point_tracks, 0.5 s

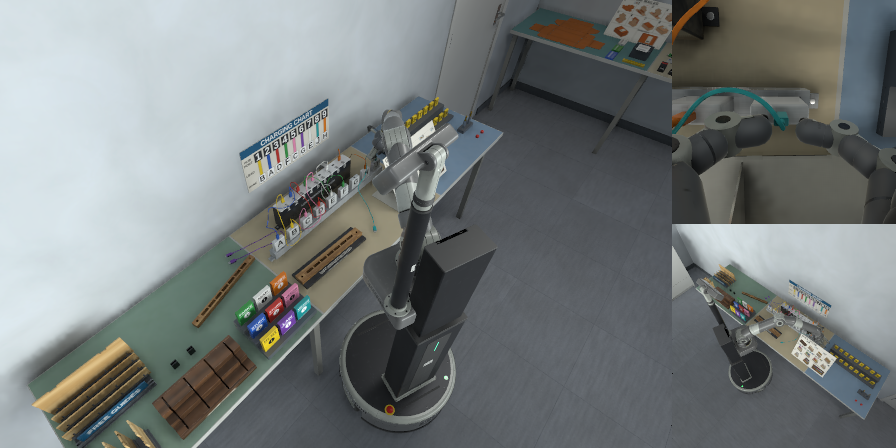R 212 -358 2023, -16 45 88, 69 -59 43, 18, tips 0 -22 158, 30 116 164, 0 20 160, -30 112 167. Base. Camera 1442, 0 -65 -76
0: (381.6, 140.3, 1.917)
1: (373.1, 156.7, 2.015)
2: (377.8, 152.9, 2.031)
3: (0.000, -0.022, 0.158)
4: (0.030, 0.116, 0.164)
5: (0.000, 0.020, 0.160)
6: (-0.030, 0.112, 0.167)
base: (0.000, 0.000, 0.000)

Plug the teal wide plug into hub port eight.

0: (384.1, 131.1, 1.849)
1: (374.4, 148.7, 1.945)
2: (380.9, 143.7, 1.966)
3: (0.000, -0.028, 0.158)
4: (0.030, 0.124, 0.157)
5: (0.000, 0.026, 0.160)
6: (-0.030, 0.120, 0.160)
